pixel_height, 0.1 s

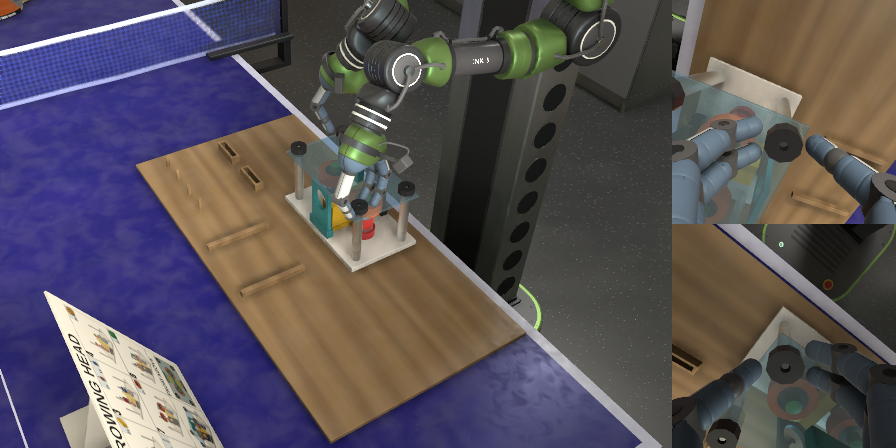R 30 754 1127, 0 100 0, 97 0 -26, 34, tips 0 -26 145, 12 25 147, -12 25 147. L 55 755 907, 0 100 1, -63 1 -77, 34, tips 0 26 145, 12 -25 146, -12 -25 147. Base. Camera 901, 1 66 75, 100 -2 0

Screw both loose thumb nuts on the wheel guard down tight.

R342127147500434500501t500500500i500500500m500500500 L358203146499433500501t500500500i500500500m500500500 B500500500
